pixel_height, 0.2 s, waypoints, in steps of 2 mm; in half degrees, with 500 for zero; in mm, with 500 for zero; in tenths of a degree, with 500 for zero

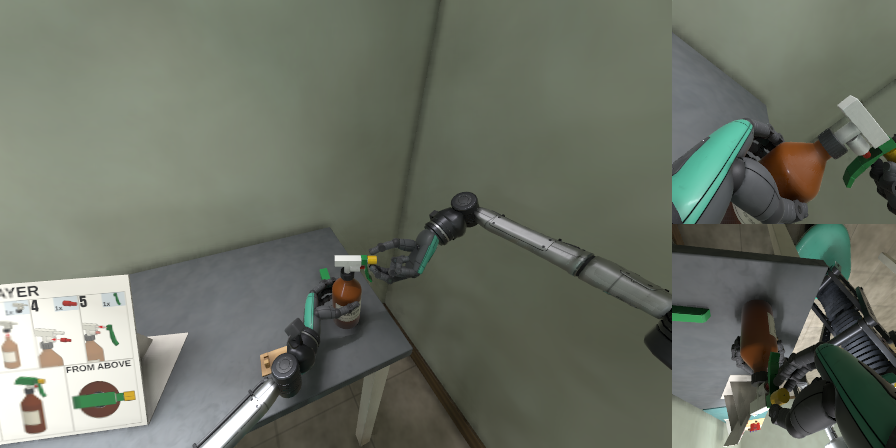R 89 365 392, -100 7 3, 5 87 -48, 21, tips 14 29 124, 24 65 125, 6 65 125, -10 41 63, -22 40 56. L 21 478 389, 85 8 52, 52 0 -86, 66, tips 15 -4 125, 21 -85 125, 4 -85 125, -12 -86 122, -27 -82 109. Base. Camera 1445, 0 56 83, 100 0 0

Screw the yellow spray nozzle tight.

R375259540583499500500t500501500i500500500m500500500r500500502l500500502 L344292484500501500485t501460493i499522497m500512498r501507499l500500500 B500500499
